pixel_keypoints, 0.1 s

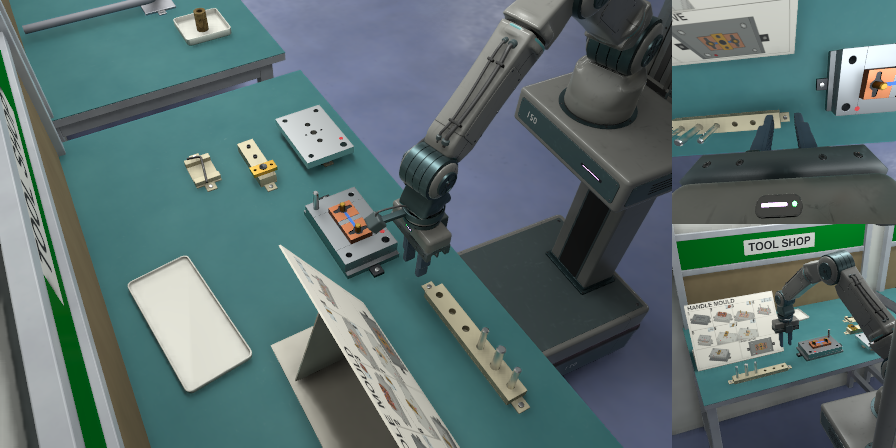R 142 68 1054, 1 67 75, -46 -66 59, 29. Base. Camera 943, -1 -66 -75

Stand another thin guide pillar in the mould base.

R610517471609598473593569474 B500500500
